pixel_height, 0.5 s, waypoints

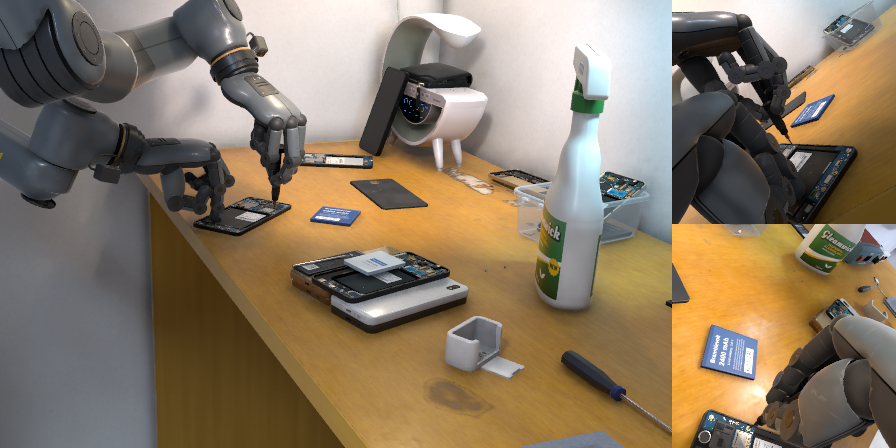R -68 314 1119, 1 100 1, 78 0 -62, 0, tips 20 40 122, 24 54 124, 6 55 124, -14 43 56. L -142 361 1090, 43 88 22, -77 48 -41, 0, tips 23 -44 81, 23 -38 119, 6 -44 75, -13 -40 67. Base. Camera 377, 1 32 95, 100 -4 0

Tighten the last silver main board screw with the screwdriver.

R276175059500500500500t501521490i499488495m500487493r500499500 L217215009500501502500t501501500i500503498m500500501r500500500 B500500500
